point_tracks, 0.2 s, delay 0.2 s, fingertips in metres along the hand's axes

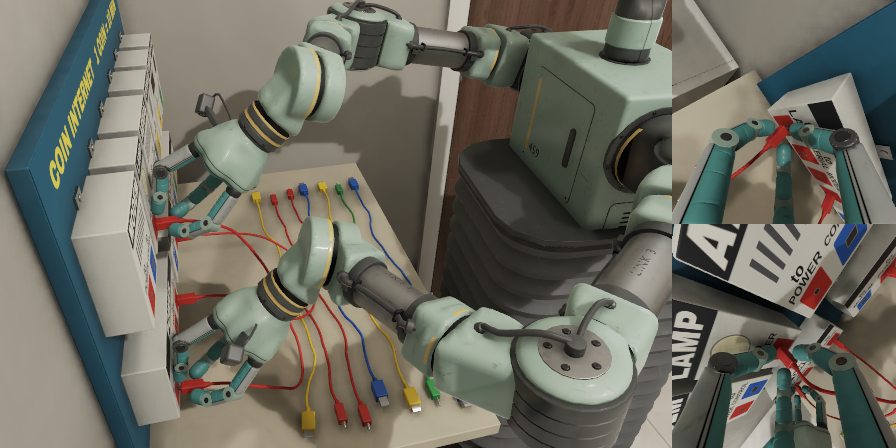R -207 -13 687, -74 62 25, 64 53 56, 23, tips 0 -18 146, 17 10 147, -18 10 146. L -178 191 675, -71 66 24, -66 -50 -56, 22, tips 0 16 145, 18 -10 147, -18 -10 147. Base. Camera 1504, 0 -81 -58
0: (237.1, 150.4, 0.657)
1: (157.3, 203.5, 0.675)
2: (184.8, 221.9, 0.699)
3 thumb: (0.000, -0.018, 0.146)
4 index: (0.017, 0.010, 0.147)
5 middle: (-0.018, 0.010, 0.146)
10: (256.8, 316.9, 0.645)
11: (177.9, 371.1, 0.663)
12: (205.2, 382.7, 0.686)
13 thumb: (0.000, 0.016, 0.145)
14 index: (0.018, -0.010, 0.147)
15 middle: (-0.018, -0.010, 0.147)
base: (0.000, 0.000, 0.000)

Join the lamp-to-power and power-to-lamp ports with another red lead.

0: (244.4, 141.7, 0.652)
1: (163.2, 194.9, 0.670)
2: (192.0, 214.5, 0.696)
3 thumb: (0.000, -0.021, 0.147)
10: (283.1, 323.7, 0.659)
11: (198.4, 370.6, 0.670)
12: (222.0, 384.0, 0.694)
13 thumb: (0.000, 0.020, 0.147)
14 index: (0.014, -0.008, 0.147)
15 middle: (-0.014, -0.008, 0.147)
